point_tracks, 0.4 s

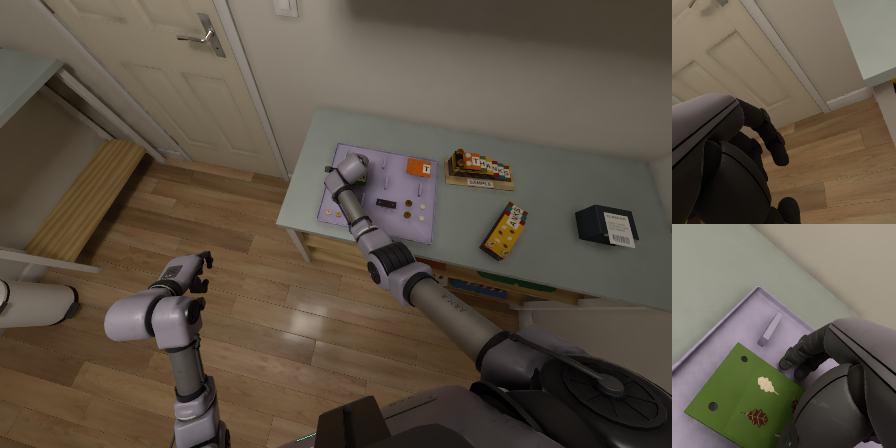R 61 -197 889, 0 35 94, 22 -91 34, 90, tips 15 -6 125, 25 99 125, 5 99 125, -11 40 66, -27 37 59. L -359 142 629, 0 36 93, 15 92 -36, 15, tips 15 -25 109, 23 -67 109, 5 -43 74, -11 -40 66, -27 -38 59. Base. Head -17 69. Camera 784, 0 -36 -93
0: (352.4, 154.0, 0.777)
1: (347.5, 185.1, 0.870)
2: (353.0, 161.9, 0.908)
3: (0.015, -0.006, 0.125)
4: (0.025, 0.099, 0.125)
5: (0.005, 0.099, 0.125)
6: (-0.011, 0.040, 0.066)
7: (-0.027, 0.037, 0.059)
10: (179.5, 265.6, 0.517)
11: (206.8, 279.9, 0.623)
12: (207.5, 267.3, 0.635)
13: (0.015, -0.025, 0.109)
14: (0.023, -0.067, 0.109)
15: (0.005, -0.043, 0.074)
16: (-0.011, -0.040, 0.066)
17: (-0.027, -0.038, 0.059)
base: (0.000, 0.000, 0.000)
head: (-0.299, 1.201)

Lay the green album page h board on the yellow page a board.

0: (352.4, 153.8, 0.776)
1: (347.8, 183.5, 0.873)
2: (352.7, 163.2, 0.905)
3: (0.015, 0.002, 0.125)
4: (0.024, 0.090, 0.125)
5: (0.005, 0.090, 0.125)
10: (179.5, 265.5, 0.517)
11: (206.8, 279.8, 0.623)
12: (207.6, 267.3, 0.635)
17: (-0.027, -0.037, 0.059)
head: (-0.296, 1.201)
